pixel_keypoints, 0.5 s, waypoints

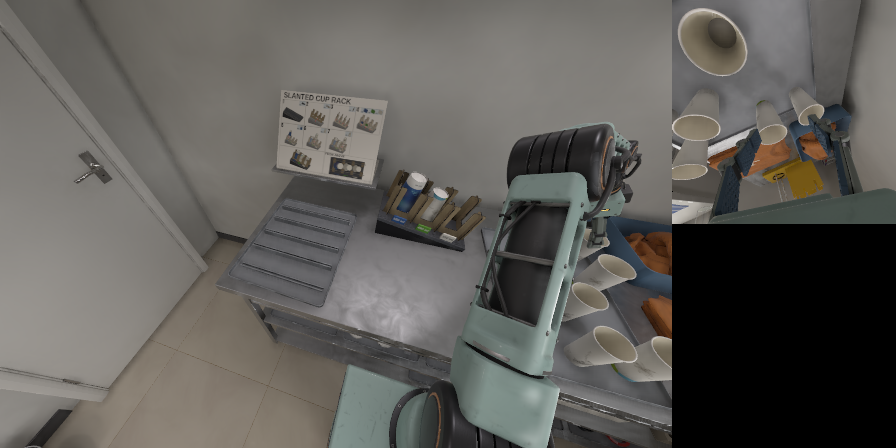R 738 17 652, 55 58 60, 30 -81 51, 83. Base. Head 17 47. Camera 1570, 0 -68 -73

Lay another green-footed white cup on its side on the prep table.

R782489497800541468771502488 B499500500
